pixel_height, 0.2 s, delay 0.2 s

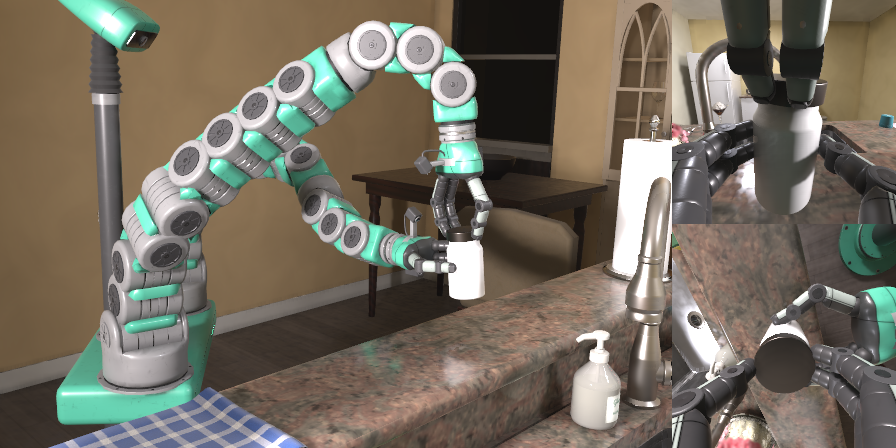R 219 260 1227, 11 99 -3, -49 8 87, 47, tips 0 -33 145, 12 32 146, -12 31 146. L 222 320 1232, 65 -5 -76, -76 6 -65, 52, tips 0 37 145, 12 -33 146, -12 -33 146. Camera 430, 0 20 98, 100 -2 0

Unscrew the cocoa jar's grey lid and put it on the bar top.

R463226174499490500485t500533488i500473492m500475492 L462261111500500500485t500467489i500525493m500527492
